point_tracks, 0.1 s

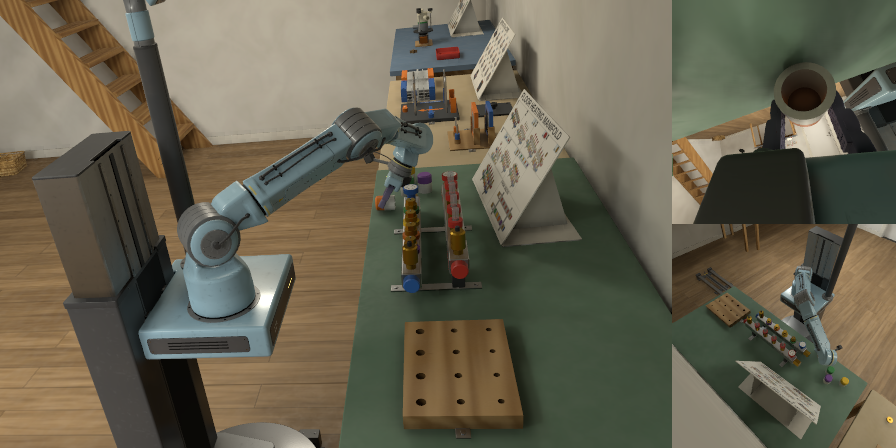R 136 -70 1805, -42 85 32, -14 29 -95, 41. Base. Camera 1591, -11 -89 -44
0: (401.8, 161.7, 1.767)
1: (383.3, 196.0, 1.834)
2: (381.9, 201.3, 1.776)
base: (0.000, 0.000, 0.000)

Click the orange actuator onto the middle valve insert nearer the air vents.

0: (402.0, 162.8, 1.767)
1: (383.6, 196.4, 1.841)
2: (381.9, 203.1, 1.769)
